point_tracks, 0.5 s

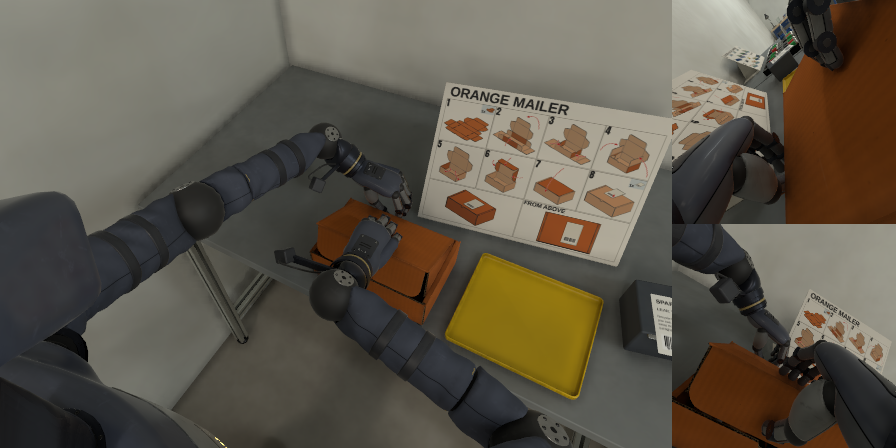R 59 43 843, 14 21 97, 45 -89 13, 58, tips 14 8 125, 21 81 125, 4 82 125, -12 81 122, -27 82 110. L 123 -18 979, 31 67 68, -87 -8 48, 6, tips 15 -36 124, 21 -57 125, 4 -57 125, -13 -57 122, -27 -60 109. Base. Camera 1675, -7 -63 -78
0: (360.8, 234.1, 0.727)
1: (357.0, 264.7, 0.838)
2: (375.3, 227.5, 0.848)
3: (0.014, 0.008, 0.125)
4: (0.021, 0.081, 0.125)
5: (0.004, 0.082, 0.125)
6: (-0.012, 0.081, 0.122)
7: (-0.027, 0.082, 0.110)
10: (377.7, 173.9, 0.898)
11: (385.8, 214.3, 0.985)
12: (396.8, 215.1, 0.973)
13: (0.015, -0.036, 0.124)
14: (0.021, -0.057, 0.125)
15: (0.004, -0.057, 0.125)
16: (-0.013, -0.057, 0.122)
17: (-0.027, -0.060, 0.109)
base: (0.000, 0.000, 0.000)

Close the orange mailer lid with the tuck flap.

0: (360.8, 239.1, 0.734)
1: (358.7, 265.2, 0.846)
2: (373.1, 235.8, 0.854)
3: (0.016, 0.018, 0.124)
4: (0.021, 0.077, 0.125)
5: (0.004, 0.078, 0.125)
7: (-0.027, 0.077, 0.110)
10: (378.2, 174.1, 0.900)
11: (386.3, 214.4, 0.987)
12: (397.1, 215.2, 0.975)
